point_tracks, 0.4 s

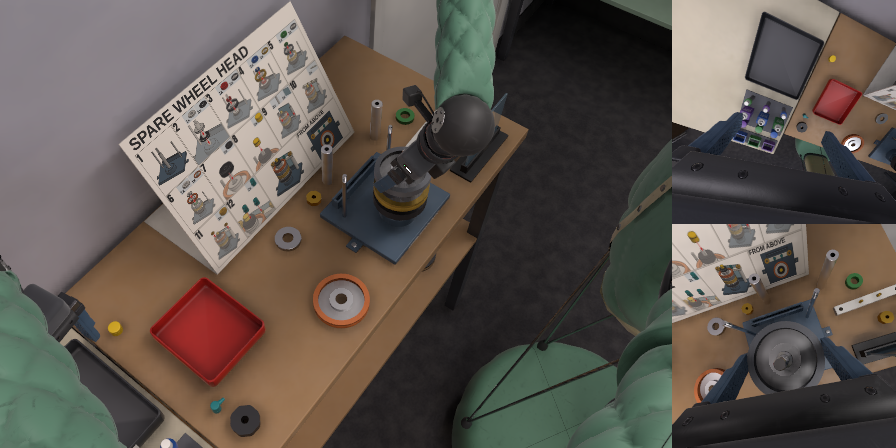R 115 -99 1120, -33 20 92, 68 -62 38, 98. L -324 174 743, 1 54 84, 47 -75 47, 110. Camera 1903, -1 -54 -84
0: (433.5, 144.1, 1.009)
1: (378.8, 186.3, 1.097)
2: (422.7, 146.0, 1.142)
10: (7.8, 333.4, 0.641)
11: (90.4, 327.6, 0.773)
12: (14.0, 424.6, 0.712)

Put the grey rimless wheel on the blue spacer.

0: (432.6, 151.0, 1.024)
1: (376.0, 194.0, 1.110)
2: (423.7, 150.2, 1.159)
10: (8.1, 333.6, 0.642)
11: (90.6, 327.9, 0.774)
12: (14.2, 424.8, 0.713)
